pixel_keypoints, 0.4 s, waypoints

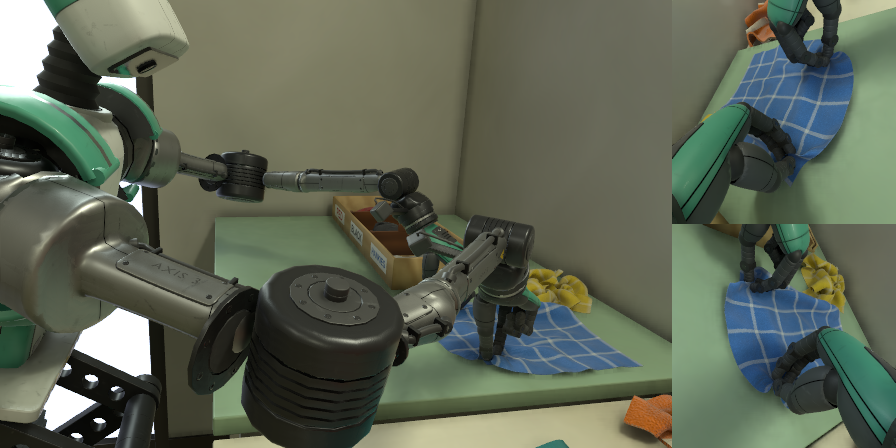R 215 181 760, -4 96 27, 48 -22 85, 0, tips 16 45 122, 23 54 123, 6 55 124, -10 43 56, -22 42 51. L 183 139 911, -3 97 26, -85 -16 50, 0, tips 16 -42 122, 22 -55 123, 6 -55 123, -10 -43 56, -22 -42 51. Base. Camera 377, 4 -96 -26

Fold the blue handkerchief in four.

R658560497645685495649676495t501509497i500498499m500495498r499500499l501499501 L610510496598610495609614496t501490496i500505499m500504498r500500500l501501500 B500500500
